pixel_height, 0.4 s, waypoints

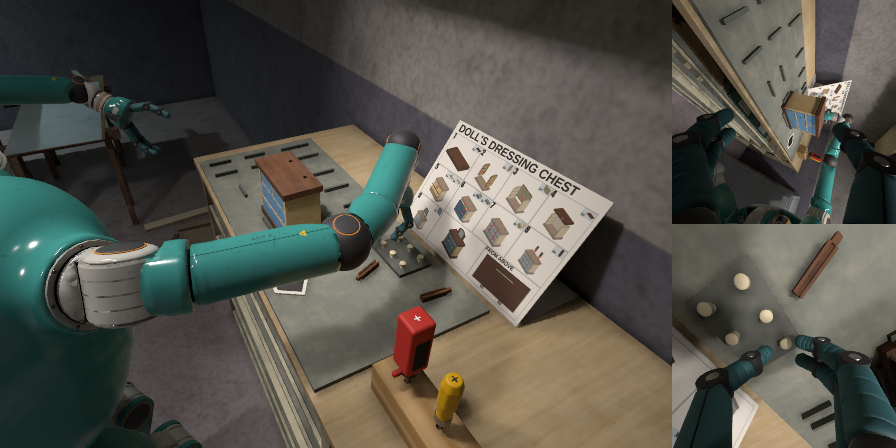R 120 628 797, -8 100 1, -100 -8 5, 24, tips 0 -21 145, 12 20 146, -12 20 146. L -500 503 1102, 87 48 -13, 48 -88 -5, 110, tips 0 64 146, 12 -63 146, -12 -63 146. Base. Camera 689, 0 60 80, 100 0 0

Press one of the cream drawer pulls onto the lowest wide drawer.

R384240041500500500501t500500500i500500500m500500500 L158132187500500500501t500500500i500500500m500500500 B500500500
